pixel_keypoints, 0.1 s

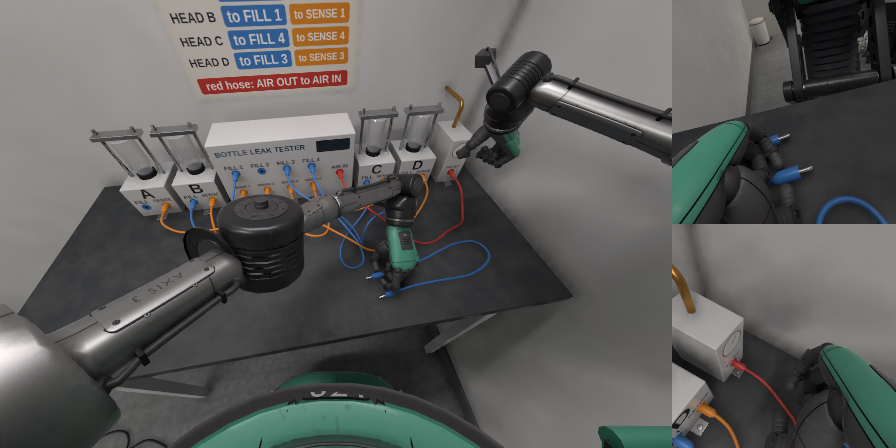R 319 -156 551, -24 38 89, 95 -8 29, 13, tips 17 27 106, 17 67 107, 7 43 74, -10 41 66, -21 39 60. L 100 127 548, -35 69 63, -36 -72 59, 8, tips 18 -31 106, 18 -63 107, 6 -43 74, -10 -40 66, -21 -39 59. Base. Head 0 47. Camera 1351, 0 -63 -78

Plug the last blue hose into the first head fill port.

R678343501627402503636402499t500500500i500500500m500500500r500500500l500500500 L568532503538573499542584507t499496501i500504501m500500500r500500500l500500500 B500500500
